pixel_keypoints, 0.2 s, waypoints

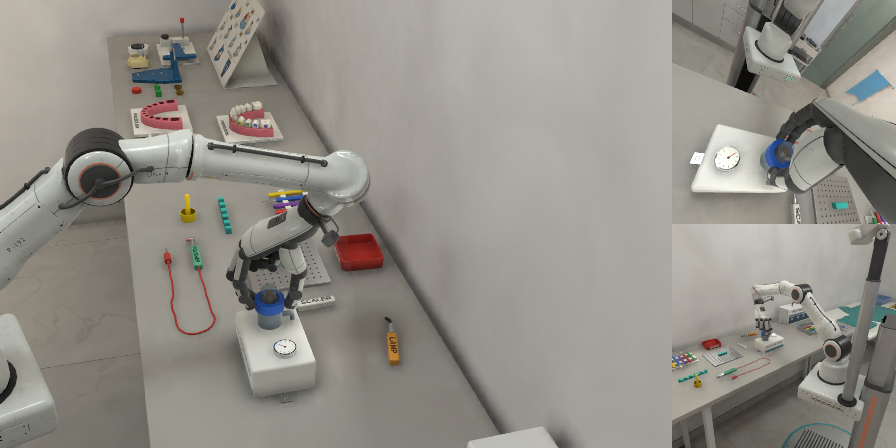R -127 141 1480, -3 85 52, -100 -7 5, 53, tips 22 28 177, 34 101 179, 9 103 178, -14 57 94, -31 55 85. Base. Camera 1028, 3 -85 -52

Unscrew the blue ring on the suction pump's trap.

R432530500447608503419610497t501522496i498490498m500492498r500500497l501501497 B500500500
